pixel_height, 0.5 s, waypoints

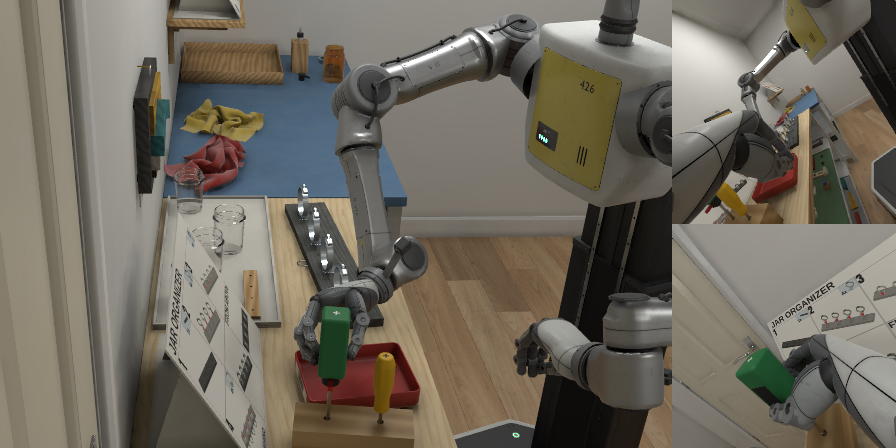R 39 766 1074, -2 31 -95, -100 0 2, 36, tips 14 23 134, 25 75 136, 7 76 136, -12 76 131. L 354 775 1061, -18 88 44, 33 48 -82, 0, tips 19 -53 132, 24 -61 136, 6 -49 132, -11 -55 131. Camera 968, 3 46 89, 100 -6 0

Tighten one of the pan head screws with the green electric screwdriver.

R337303255496496495486t504530491i499484495m499490497r500496499 L538368193500500500501t502479489i497519492m500502499r500500500
